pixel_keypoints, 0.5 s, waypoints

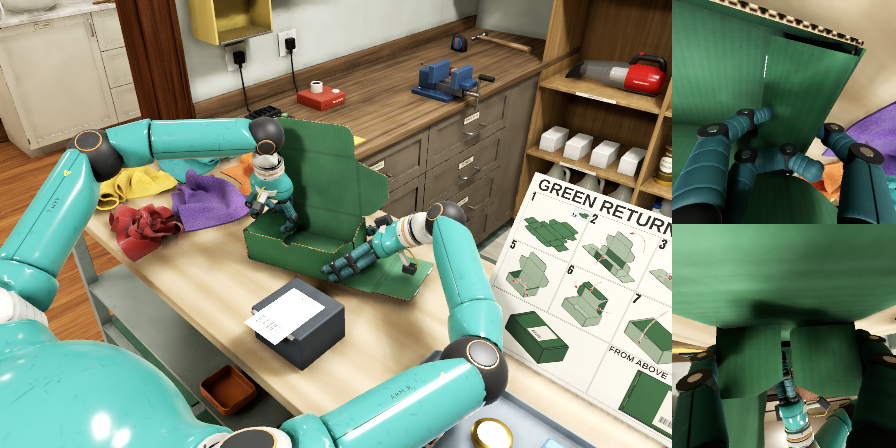R 25 56 1100, -72 26 65, -47 50 -73, 126, tips 0 -76 144, 12 80 143, -12 84 139. L -131 -5 1176, 1 68 74, -95 -23 22, 14, tips 0 32 142, 12 -21 147, -12 22 97. Base. Camera 1555, -2 -83 -55

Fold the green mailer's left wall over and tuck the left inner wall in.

R557517501527513499495567503t500516506i500475508m500487505 L435435500431492501449499499t500497499i500488502m500500499 B500500500
